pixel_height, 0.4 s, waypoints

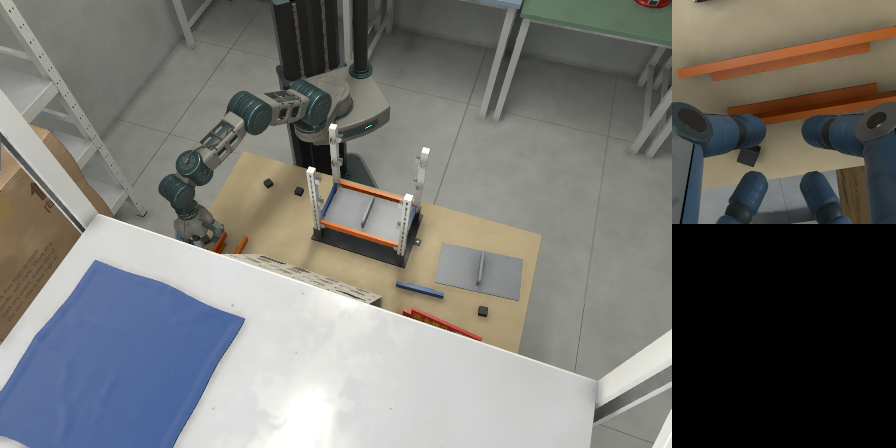R -460 1335 786, 0 100 1, -97 1 -23, 42, tips 0 -31 158, 30 0 157, 0 31 157, -31 0 158. Base. Camera 1481, -4 85 53, 100 4 0

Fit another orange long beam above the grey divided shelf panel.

R193250094499479500501t500500500i500500500m500501500r499500500 B500500500
